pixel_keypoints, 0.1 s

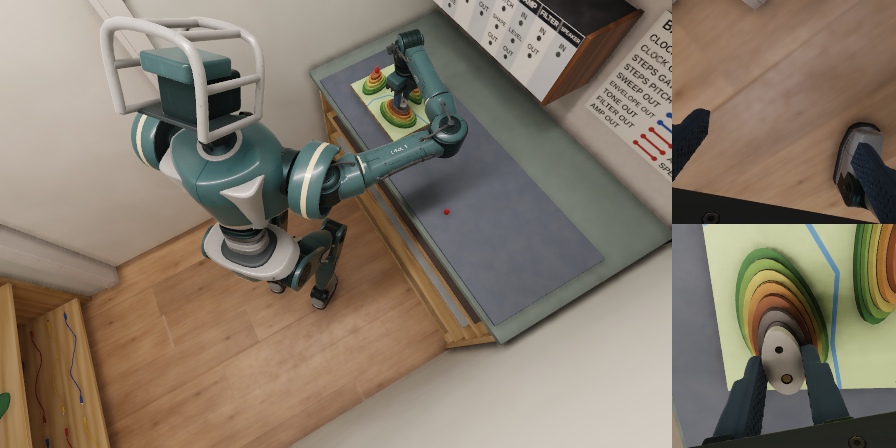R 215 -407 1086, 8 38 92, 76 -62 19, 28. L -478 -75 1629, 8 37 92, 93 30 -20, 110. Base. Camera 1773, -8 -38 -92

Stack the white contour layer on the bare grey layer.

R568272504560320504568311502 L393460500 B500500500
